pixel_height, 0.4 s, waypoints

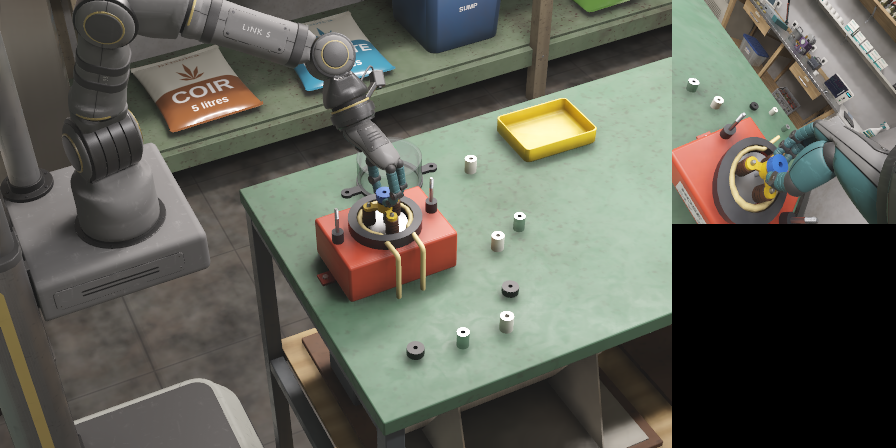R 22 1041 1283, 0 100 0, 58 0 -81, 18, tips 13 24 104, 20 55 105, 5 54 105. Base. Camera 1173, -3 65 76, 100 5 0

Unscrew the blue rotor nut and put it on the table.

R383192132500485500485t502517494i499491497m500491496 B500500500
